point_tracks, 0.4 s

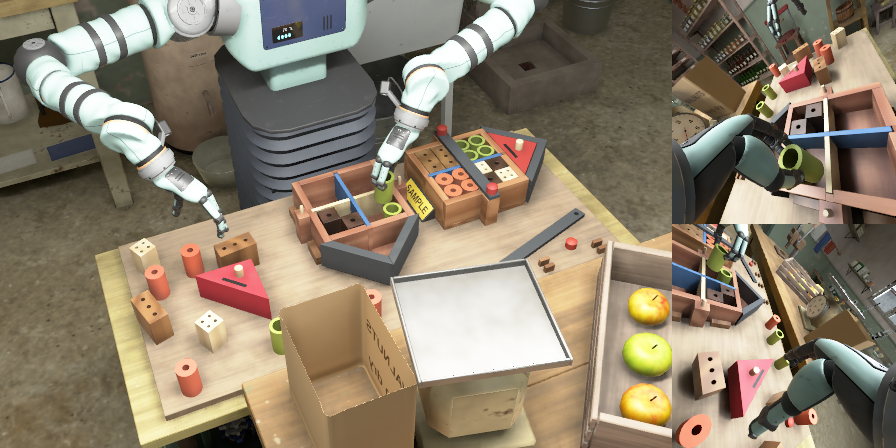R -238 -6 1329, 4 72 69, 88 30 -36, 81, tips 13 -10 103, 18 89 104, 3 90 105. L 96 -91 1474, -5 63 78, 48 -67 57, 29, tips 12 -17 104, 20 -60 105, 5 -59 105. Base. Camera 1107, -4 -72 -69
0: (186.1, 166.3, 1.246)
1: (174.9, 210.9, 1.347)
2: (222.2, 228.2, 1.311)
3: (0.013, -0.010, 0.103)
4: (0.018, 0.089, 0.104)
5: (0.003, 0.090, 0.105)
10: (391.6, 130.8, 1.381)
11: (390.3, 167.7, 1.489)
12: (378.9, 183.9, 1.460)
13: (0.012, -0.017, 0.104)
14: (0.020, -0.060, 0.105)
15: (0.005, -0.059, 0.105)
base: (0.000, 0.000, 0.000)

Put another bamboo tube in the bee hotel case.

0: (186.0, 166.4, 1.246)
1: (174.8, 211.0, 1.347)
2: (222.2, 228.3, 1.311)
10: (388.5, 135.8, 1.406)
11: (387.9, 177.7, 1.504)
12: (380.0, 188.4, 1.482)
13: (0.013, -0.028, 0.102)
14: (0.019, -0.054, 0.104)
15: (0.005, -0.055, 0.104)
